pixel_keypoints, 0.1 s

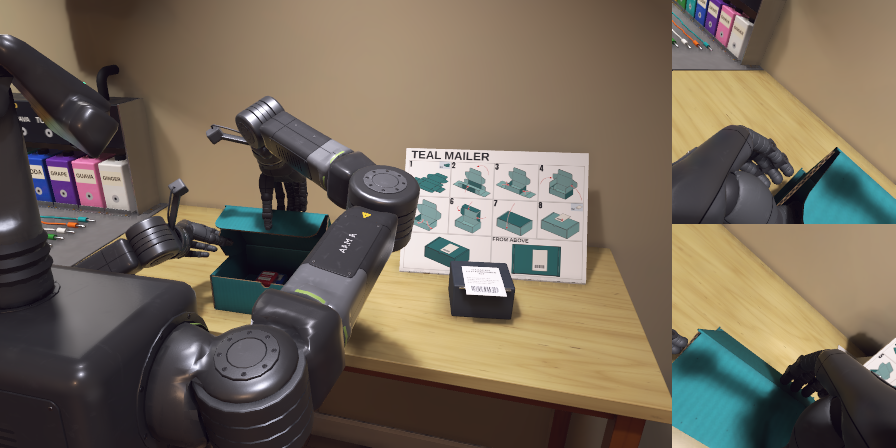R -119 -13 1044, -2 97 25, 25 -24 94, 72, tips 15 3 124, 21 90 125, 4 90 125, -12 91 122, -28 93 108. L -243 32 1102, 70 20 69, 65 22 -73, 27, tips 15 -26 125, 21 -68 126, 4 -68 126, -12 -68 122, -28 -70 109. Base. Camera 608, -2 -92 -40

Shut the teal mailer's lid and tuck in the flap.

R439409487434507504449486495t500504500i500498500m500500500r500498500l500498501 L325507478385528477372519482t500502500i500498500m500498500r500498500l500498500 B500500500
